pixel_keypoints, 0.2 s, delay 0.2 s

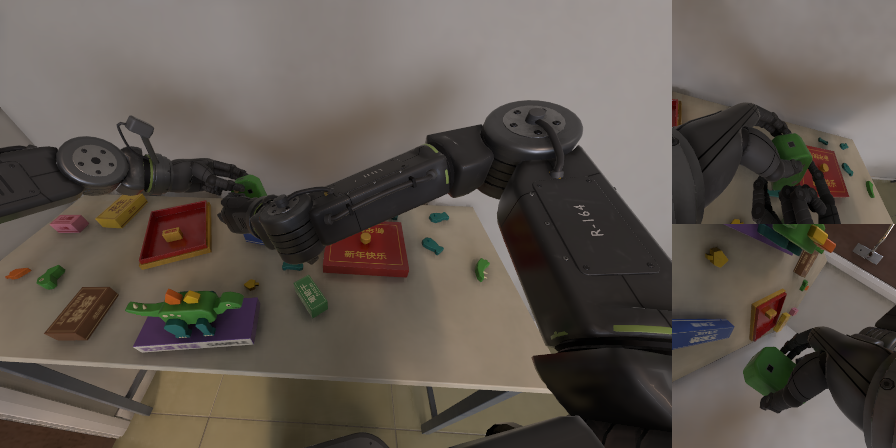R -159 -36 474, -11 -47 88, -95 31 4, 62, tips 13 2 105, 20 76 105, 5 76 105, -8 33 56, -18 33 50. L -180 -77 468, 91 31 28, 11 46 -88, 34, tips 13 -15 104, 20 -62 105, 6 -62 105, -9 -36 47, -18 -35 43. Base. Camera 498, 0 -72 -70

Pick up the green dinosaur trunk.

R402518501435461501399479501t500503500i500495500m500495500r500500499l500500500 L337402500403443514407433486t505462484i498520494m499520492r500500500l500500500 B500500500
